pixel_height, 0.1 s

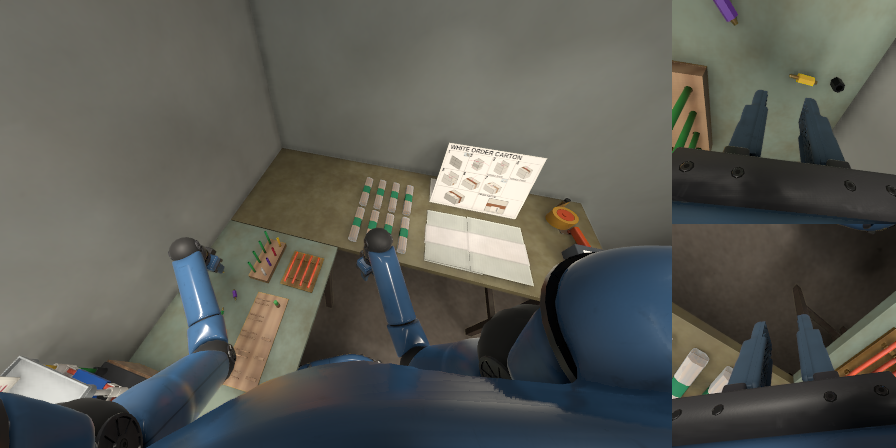R 118 756 332, 0 100 0, -83 0 -56, 28. L -458 784 369, -10 97 21, -97 -14 21, 33. Base. Camera 901, 0 81 59, 100 0 0

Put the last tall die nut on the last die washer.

L208266091507464494500 B500500500
